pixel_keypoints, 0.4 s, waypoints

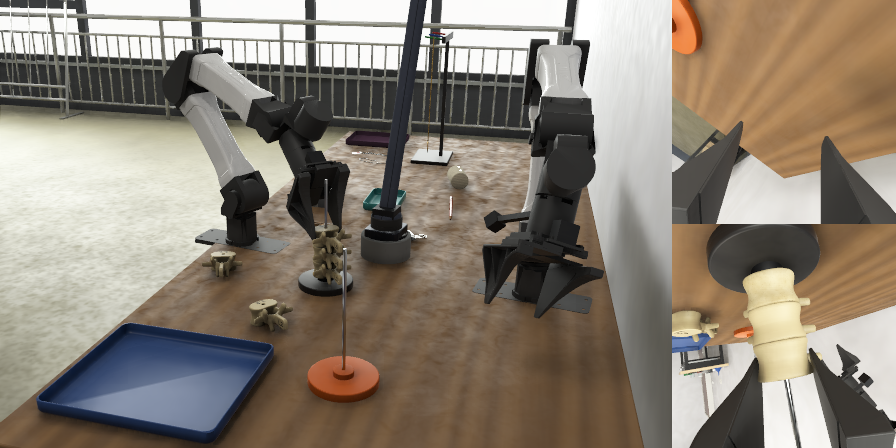R -19 16 1231, 37 77 -52, 90 -16 41, 47. L 245 108 955, -27 96 -9, 93 28 22, 75. Camera 538, 1 -94 -34

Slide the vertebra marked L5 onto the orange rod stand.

R465330455473407454505400454
